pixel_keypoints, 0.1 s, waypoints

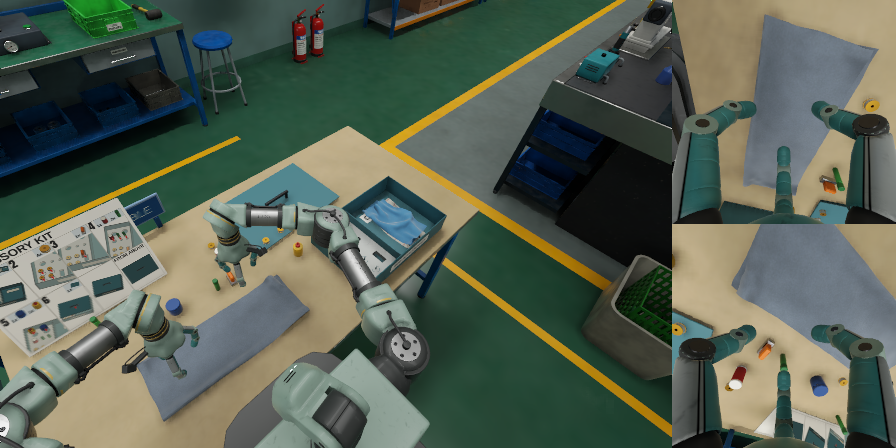R -290 145 1052, 1 70 72, -68 53 -51, 72, tips 0 -44 147, 38 22 146, -38 22 147. L -409 347 900, 2 69 72, -100 -4 7, 71, tips 0 44 147, 38 -22 146, -38 -22 147. Base. Camera 1062, 5 -64 -77

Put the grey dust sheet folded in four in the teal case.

R387547495405563506387603490t500500500i501500500m500500500 L345665519342694516379695522t500500500i500499500m500499500 B499500500
